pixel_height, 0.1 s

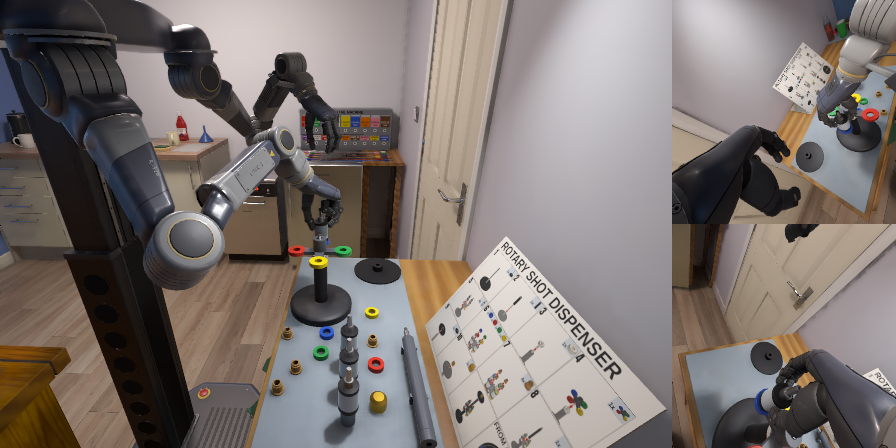R -37 343 758, 0 100 0, 85 0 53, 30, tips 15 23 124, 25 68 125, 7 68 125, -10 42 56, -22 42 51. L -41 192 939, 0 100 0, -80 0 59, 44, tips 15 -17 124, 24 -76 125, 6 -76 125, -10 -40 66, -22 -39 59. Base. Camera 565, 0 42 91, 100 0 0

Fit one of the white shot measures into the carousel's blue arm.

R320222221500500500505t500497500i500504500m500504500r500499501l501499500 L320146373t500500500i500500500m500500500r500500500l501500499 B500500500
